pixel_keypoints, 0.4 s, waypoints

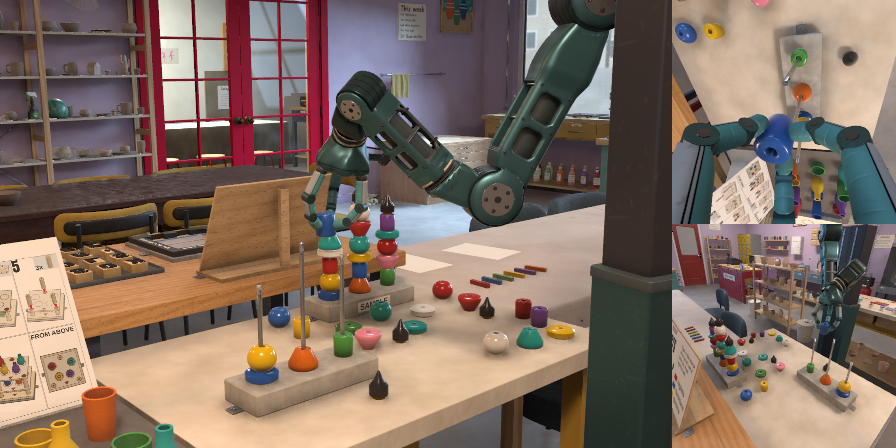R -10 -4 1374, -20 94 29, 6 30 -95, 27, tips 0 -26 152, 12 7 147, -22 13 152. Base. Camera 549, -1 -98 -19

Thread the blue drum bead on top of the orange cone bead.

R484392474470490470470498479t500515494i497496498m514487493 B500500500
